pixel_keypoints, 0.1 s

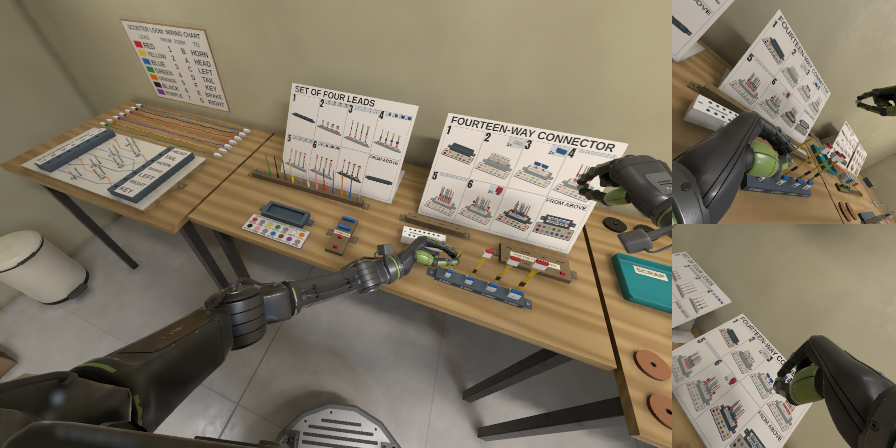R 491 -76 527, 6 -2 100, -13 -99 -1, 0, tips 15 36 124, 16 56 126, 7 44 67, -10 41 60, -21 41 54. L 284 82 647, 96 23 -15, -27 74 -62, 0, tips 16 -40 125, 24 -53 125, 7 -52 125, -10 -43 56, -22 -42 51. Base. Head 6 49. Camera 1426, 0 -66 -75

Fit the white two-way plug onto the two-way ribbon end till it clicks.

R813449526751476516750462520t501505499i500496499m500500500r500500500l500500500 L566531500t501491497i499504498m500504497r500501500l500500500 B500500500
